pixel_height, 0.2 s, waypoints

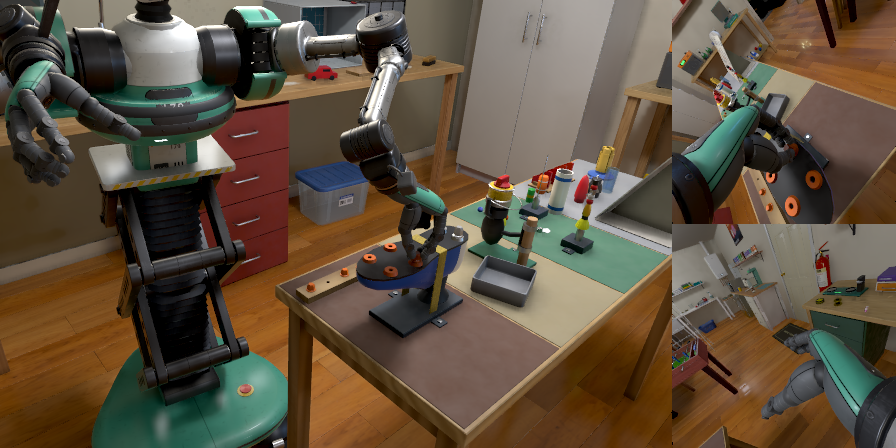R -255 205 557, 81 53 -25, -26 -6 -96, 96, tips 15 -12 123, 21 106 124, 4 106 125, -13 107 122, -28 104 102. L 162 442 759, 0 100 0, -94 0 -34, 7, tips 16 -35 124, 23 -55 125, 6 -59 125, -10 -40 65, -21 -39 59. Base. Camera 614, 2 46 89, 100 -5 0

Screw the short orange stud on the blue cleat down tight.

R098143409500500500500 L417249171500604501493t498495498i500500500m500505498r500500496l500499496 B500500500
